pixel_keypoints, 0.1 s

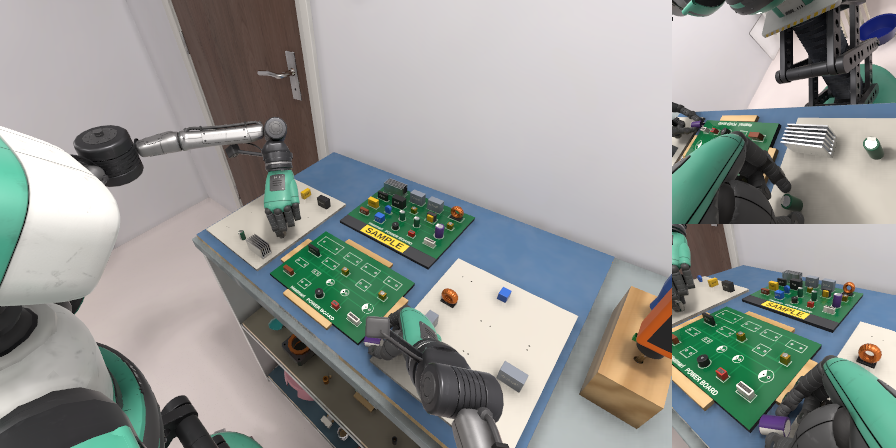R 70 195 560, -46 48 74, 42 -62 67, 6, tips 15 32 124, 16 62 125, 6 43 74, -9 40 66, -21 39 59. L -128 11 797, 10 76 65, -3 -65 76, 10, tips 15 -29 125, 15 -64 125, 6 -44 74, -10 -40 66, -21 -39 60. Base. Camera 551, -10 -76 -64

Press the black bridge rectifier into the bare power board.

R588640491538678496542662489t501513495i502488496m500500497r500500497l501500497 L434443500t500500500i499500500m500500500r500500500l501500499 B500500500
